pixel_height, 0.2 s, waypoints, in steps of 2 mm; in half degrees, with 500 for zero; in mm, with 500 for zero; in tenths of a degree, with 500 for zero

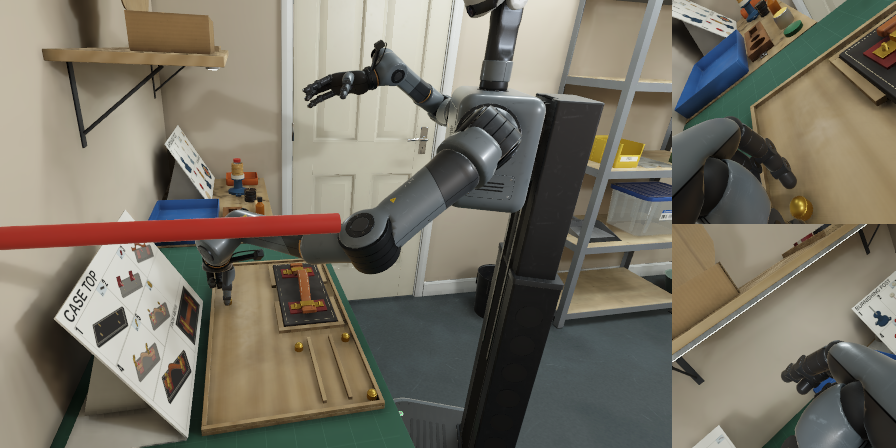R -24 110 1179, -50 40 -77, -82 5 57, 96, tips 17 -13 122, 29 106 123, 6 107 125, -18 107 121. L -254 585 910, 1 100 -1, 33 -1 -94, 15, tips 17 -25 123, 25 -69 125, 6 -44 75, -13 -40 67. Base. Camera 1440, 2 38 92, 100 -5 0

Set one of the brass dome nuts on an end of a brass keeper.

R324093665 L225295425500500500501t500500500i500499500m500500499r500500500 B500500500
